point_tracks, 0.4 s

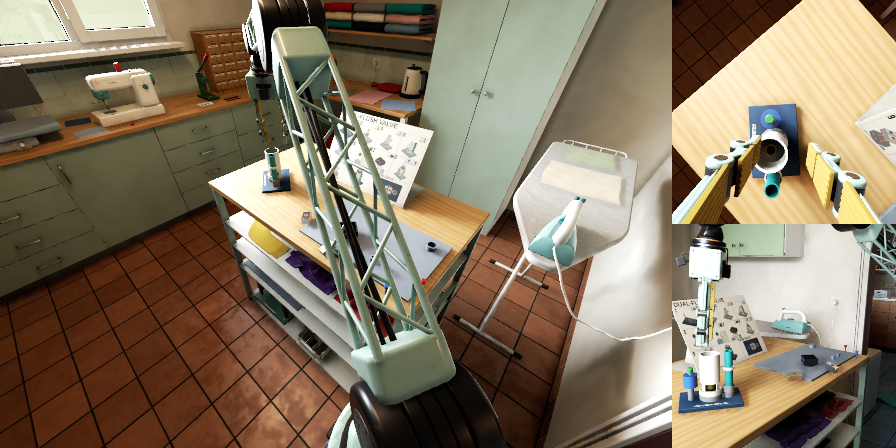R -246 -352 1119, 0 71 70, 100 1 -2, 66. Camera 642, 0 -77 -64
0: (269.4, 106.5, 1.035)
1: (263.8, 136.3, 1.120)
2: (285.0, 136.4, 1.118)

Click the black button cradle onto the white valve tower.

0: (281.2, 108.4, 0.968)
1: (273.9, 138.6, 1.063)
2: (298.4, 142.3, 1.036)
